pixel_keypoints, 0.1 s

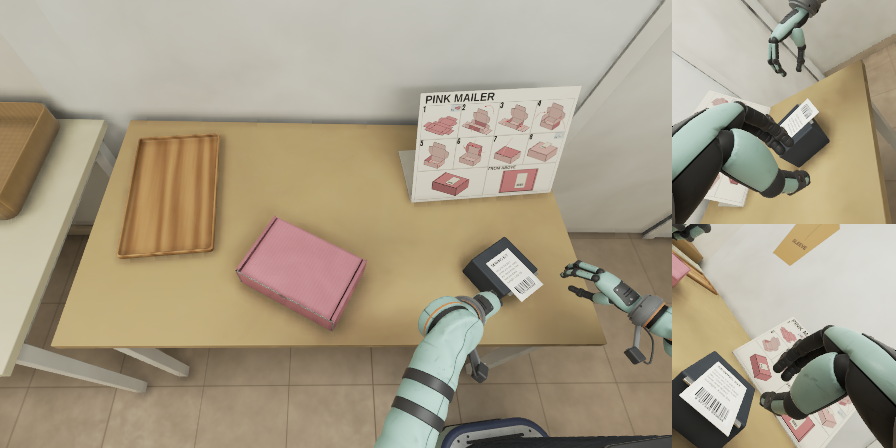R 491 120 785, -37 0 93, -47 -86 -19, 23, tips 13 21 104, 18 57 105, 4 57 105. L 271 175 723, 11 40 91, -79 59 -17, 30, tips 13 -18 104, 17 -60 105, 4 -61 105. Base. Camera 897, 4 -49 -87

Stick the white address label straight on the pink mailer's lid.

R788611521729605519723576514t500500500i500500500m500500500 L654615500627648499648620501t500500500i500500500m500500500 B500500500
